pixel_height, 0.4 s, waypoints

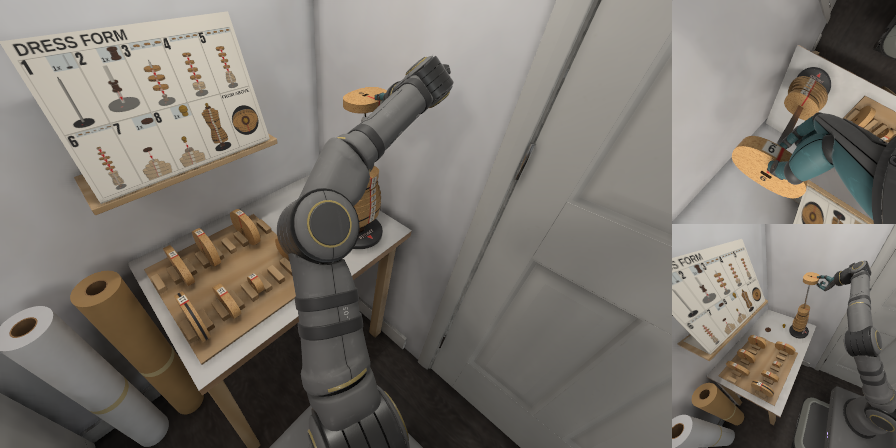R 94 283 718, -36 0 93, 1 100 0, 7, tips 13 27 104, 14 54 105, 5 38 53. Base. Camera 717, 0 67 74, 100 0 0

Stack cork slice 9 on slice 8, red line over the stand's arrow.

R377104431501501501493t503512497i501489496m500500500 B500500500
